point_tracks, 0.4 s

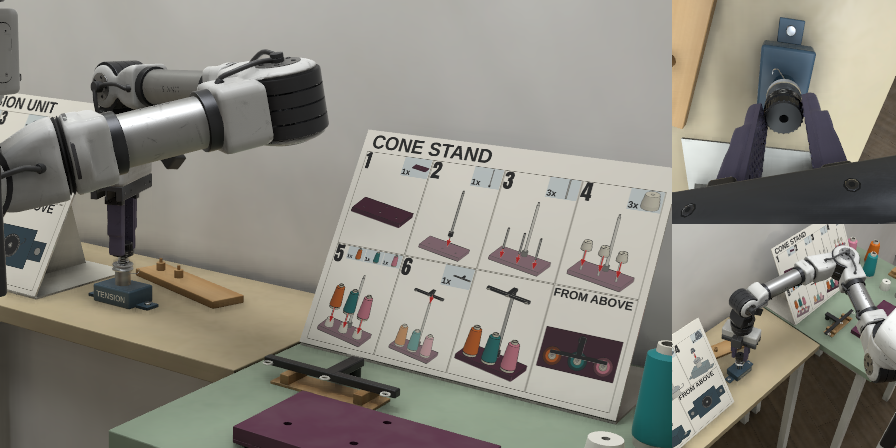R -302 27 1582, -4 97 23, -20 22 -95, 29. Camera 479, 4 -97 -23
0: (121.0, 158.7, 1.555)
1: (128.0, 238.5, 1.605)
2: (114.7, 246.5, 1.559)

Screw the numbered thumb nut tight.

0: (122.2, 158.8, 1.555)
1: (130.8, 237.1, 1.613)
2: (114.1, 248.0, 1.552)
